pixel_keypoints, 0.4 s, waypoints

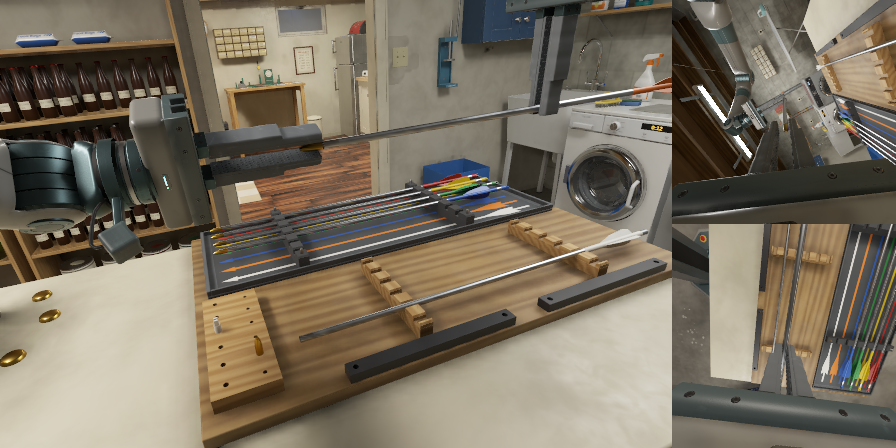R 285 -163 517, 8 91 41, -35 -37 86, 8. L -30 -88 421, 93 -21 29, -6 71 70, 18. Base. Camera 373, -7 -91 -42

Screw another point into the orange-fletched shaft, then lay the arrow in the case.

R720172500711322507699320494 L361408500476406465468358537 B500500500
